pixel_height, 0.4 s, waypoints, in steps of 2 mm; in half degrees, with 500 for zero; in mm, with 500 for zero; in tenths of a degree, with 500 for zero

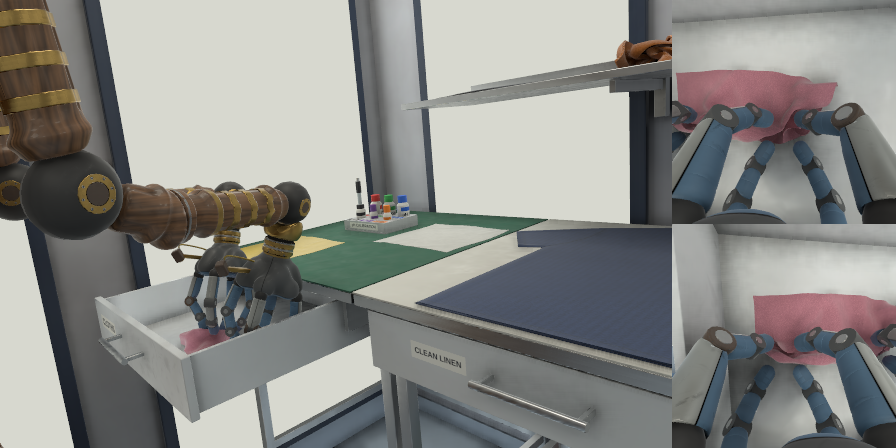R -200 375 911, -35 93 -9, 7 12 99, 42, tips 0 -31 179, 31 0 179, 0 31 179, -31 0 178. L -298 375 1029, -15 93 -33, -99 -12 12, 43, tips 0 31 179, 31 0 179, 0 -31 179, -31 0 179. Base. Camera 1083, -2 17 99, 99 11 0

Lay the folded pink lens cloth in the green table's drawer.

R261333360505501493501t500500500i499500500m500501500r500500500 L225317360506499493501t500500500i499500500m500500500r500500500 B500500500
